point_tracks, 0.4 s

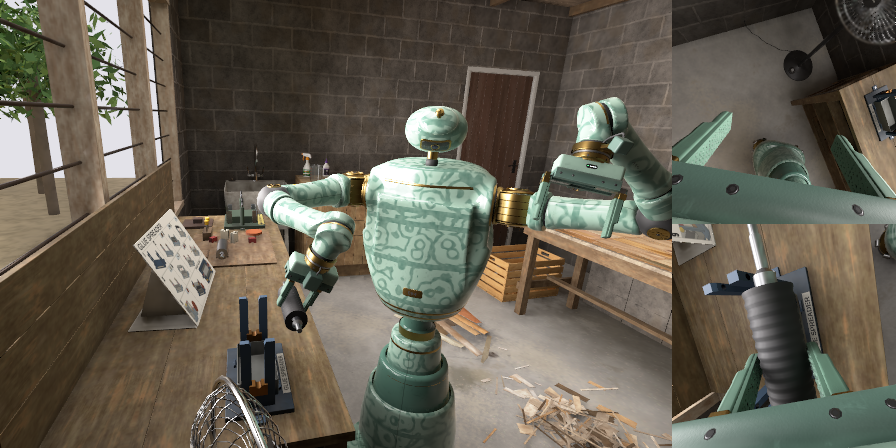R -101 187 873, -48 81 33, 86 37 34, 49. L 450 -3 715, -32 95 -6, -91 -29 30, 110. Base. Camera 616, 4 -96 -27
0: (315.5, 263.1, 0.833)
1: (278.2, 298.6, 0.861)
2: (305.1, 307.5, 0.885)
10: (587.9, 162.6, 0.723)
11: (534.1, 212.0, 0.735)
12: (608.8, 231.4, 0.696)
base: (0.000, 0.000, 0.000)

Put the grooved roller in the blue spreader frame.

0: (300.2, 263.7, 0.825)
1: (265.4, 299.9, 0.857)
2: (288.9, 307.4, 0.877)
10: (588.0, 162.6, 0.723)
11: (534.3, 212.0, 0.735)
12: (608.9, 231.4, 0.697)
